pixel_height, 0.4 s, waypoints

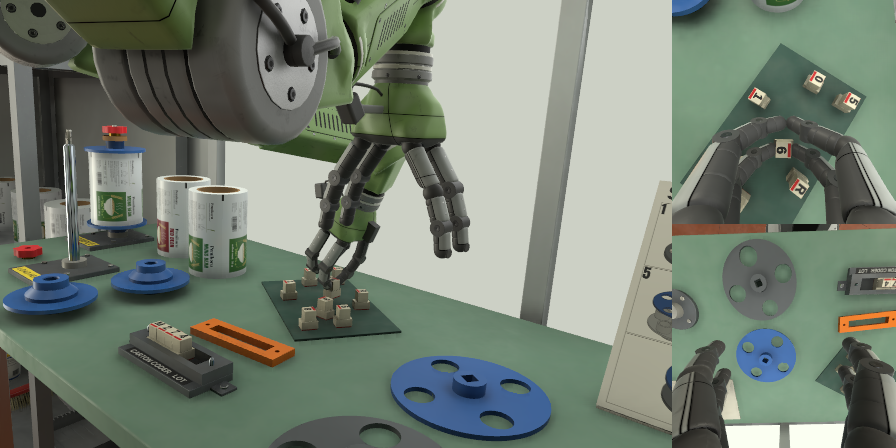R 64 122 567, 0 100 0, -76 0 65, 126, tips 18 -74 147, 18 74 147, -18 74 147, -18 -74 147. L 0 281 902, -32 91 27, 64 0 77, 0, tips 18 9 143, 18 -6 142, -18 -15 146, -18 14 146. Base. Camera 335, 1 21 98, 100 -5 0

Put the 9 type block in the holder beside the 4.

R389227213500500500500r500500500 L321254092500483501500t500500500i500502499m500512495r500489495 B500500500
